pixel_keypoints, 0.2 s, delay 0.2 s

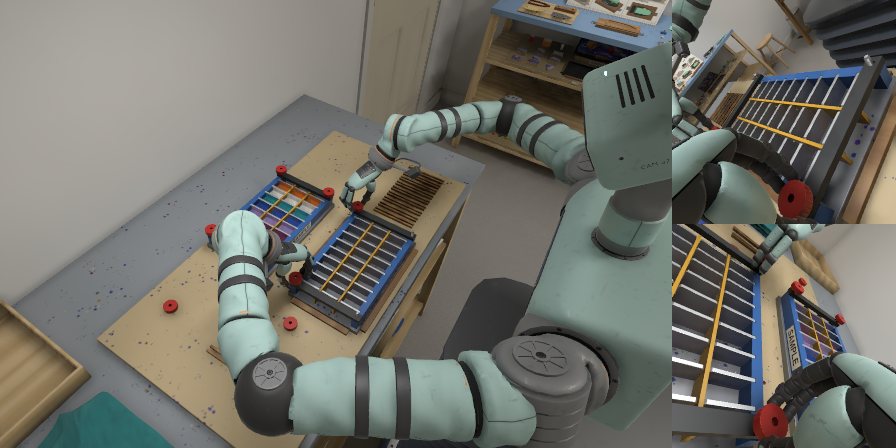R 53 -48 1015, -5 68 74, -92 25 -29, 19, tips 10 24 104, 21 56 105, 6 55 104. L -85 109 863, -5 68 73, -81 40 -43, 32, tips 13 -17 105, 21 -62 105, 5 -62 105. Base. Camera 784, 5 -68 -73

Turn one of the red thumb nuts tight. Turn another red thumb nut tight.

R526413499530466500512473498t500499500i500502500m500502500 L457521499447586499469569499t500500500i500500500m500500500 B500500500
